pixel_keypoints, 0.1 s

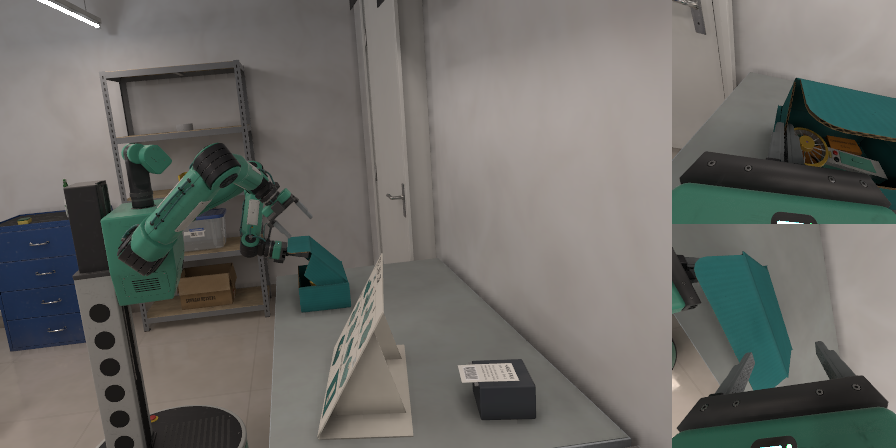R -127 4 1841, 68 70 22, 73 -65 -19, 90. L -113 113 2024, 98 17 10, 7 17 -98, 2. Base. Camera 647, -9 -97 -21

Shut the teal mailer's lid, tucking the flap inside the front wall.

R439466515450520511475488516 L437536501469545504469544498 B500500500
